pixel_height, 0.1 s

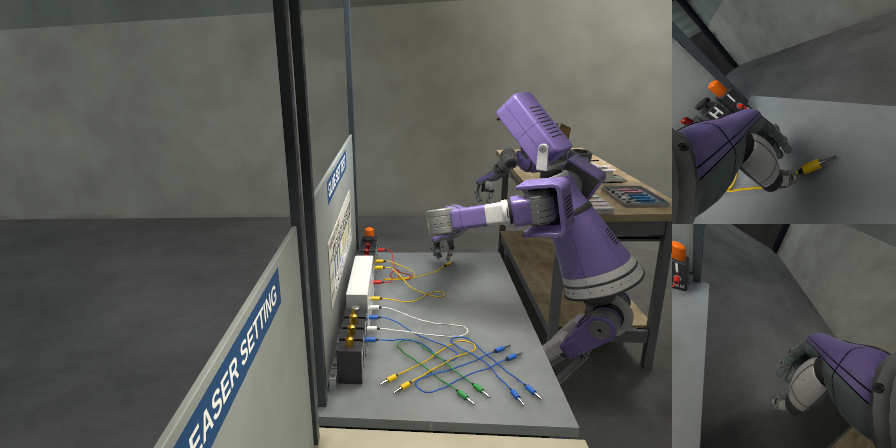R 639 674 2255, 0 100 0, -67 0 74, 26, tips 15 26 124, 24 67 125, 6 67 125, -10 40 66. L 411 844 2018, 4 100 4, 74 0 -67, 26, tips 15 -26 124, 23 -67 125, 6 -67 125, -10 -40 66. Base. Camera 899, -2 32 95, 100 5 0

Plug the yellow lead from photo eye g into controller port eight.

R483198225500500500501t500500500m500500500r500500500 L443256050500500500499t500500500i500500501m500500500r500500500 B500500500
